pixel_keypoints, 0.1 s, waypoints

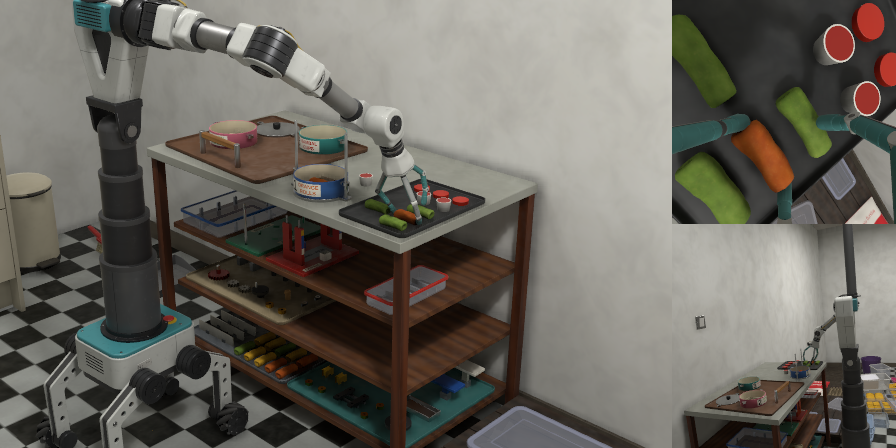R 203 -34 2570, 29 74 60, 93 -6 -37, 77, tips 0 -45 199, 38 22 200, -40 24 199. Base. Camera 995, 0 -92 -39

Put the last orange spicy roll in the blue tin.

R564428500559480499590478500t500503501i499498500m503497500 B500500500
